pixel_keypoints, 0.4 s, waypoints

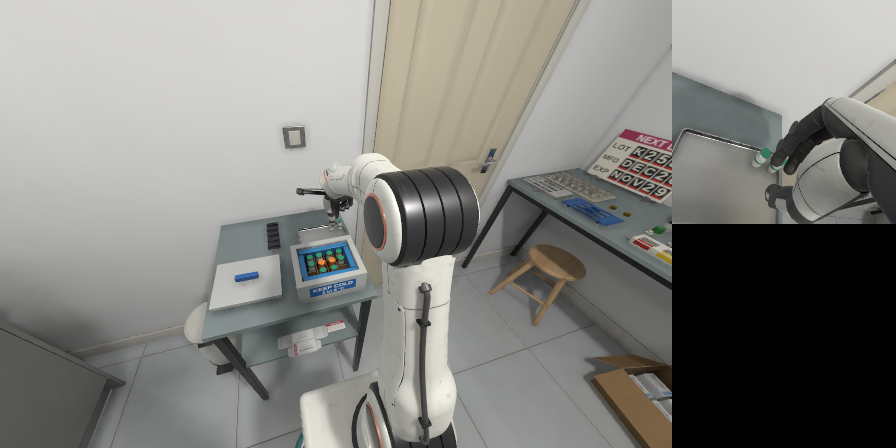R -12 -25 912, -1 74 67, 7 -67 74, 24, tips 21 44 177, 33 89 178, 9 89 178, -14 57 94, -30 56 85. Base. Camera 710, 0 -76 -65

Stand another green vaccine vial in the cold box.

R503445573502483573504476561t500500500i500500500m500500500r500500500l500500499 B500500500
